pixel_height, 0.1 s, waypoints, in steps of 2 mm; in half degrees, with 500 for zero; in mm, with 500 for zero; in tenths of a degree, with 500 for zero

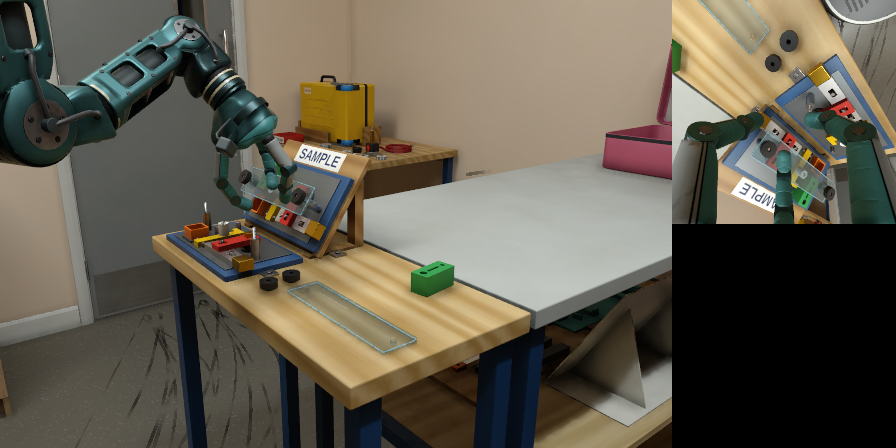R -109 213 870, 23 94 24, -79 4 61, 53, tips 0 -35 153, 30 17 153, -30 17 153. Base. Camera 1192, 0 29 96, 100 1 0

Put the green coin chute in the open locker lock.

R300192492497510497499t500501500i500500500m500500500 B500500501
